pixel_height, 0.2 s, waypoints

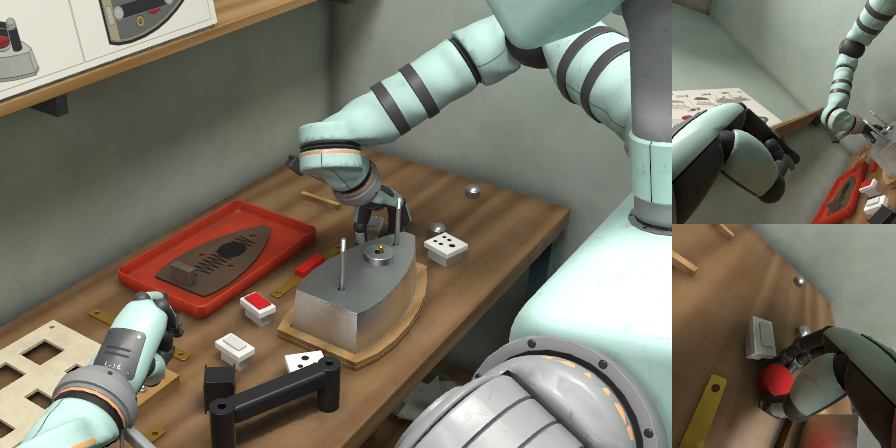R 76 636 1081, 0 100 0, 81 0 59, 31, tips 13 18 104, 20 61 105, 5 62 104. L -134 484 665, 18 53 83, -11 85 -51, 0, tips 18 -37 67, 15 -39 104, 5 -37 62. Base. Camera 650, 1 49 87, 100 -3 0

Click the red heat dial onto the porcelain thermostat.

R379227042500500500485t502521494i498487497m500490497 L172329166t500500500i500499501m500500500 B500500500
